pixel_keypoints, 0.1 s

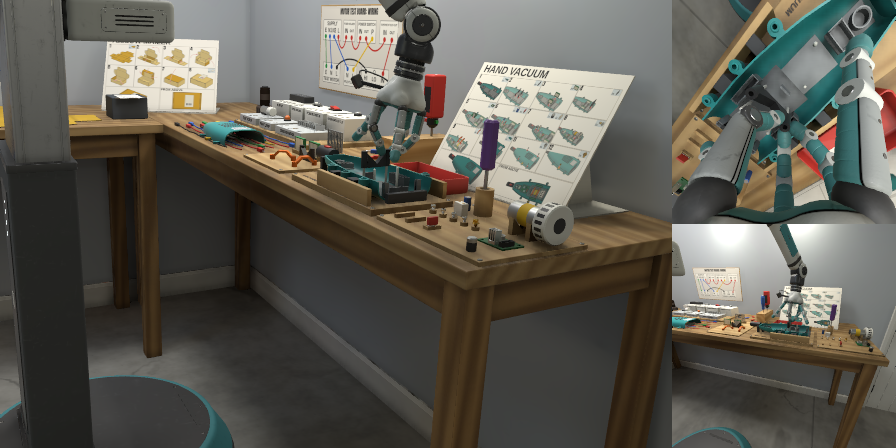R 106 -150 1418, -24 94 24, 91 13 40, 9, tips 0 -12 146, 98 -32 141, 8 11 145, -7 10 145, -100 -32 140. Base. Camera 1179, 4 -96 -27

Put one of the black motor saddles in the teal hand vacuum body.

R566307501546392503555395500t500505498i502499498m497495497r502498499l499500499
